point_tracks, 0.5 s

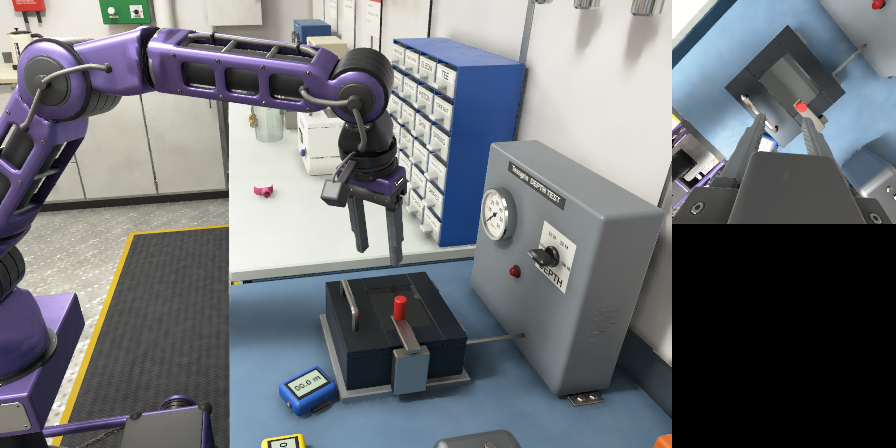R 60 36 705, 13 77 62, 80 29 -53, 45. Camera 567, 0 -89 -45
0: (370.2, 177.6, 0.631)
1: (358.7, 241.2, 0.723)
2: (397.8, 255.8, 0.688)

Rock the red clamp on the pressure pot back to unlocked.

0: (389.9, 219.4, 0.644)
1: (376.4, 276.2, 0.737)
2: (416.6, 290.7, 0.704)
